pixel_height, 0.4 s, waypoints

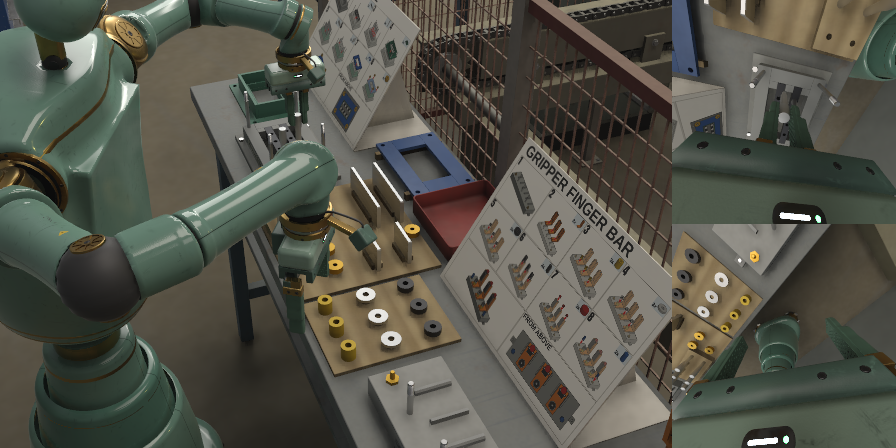R -56 822 907, -1 100 0, -26 -1 -97, 110. L -100 910 1540, 0 100 -1, -94 0 -33, 15. Base. Camera 1041, -1 61 79, 100 2 0

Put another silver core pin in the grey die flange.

R309294220 L296116118501500499485 B500500500
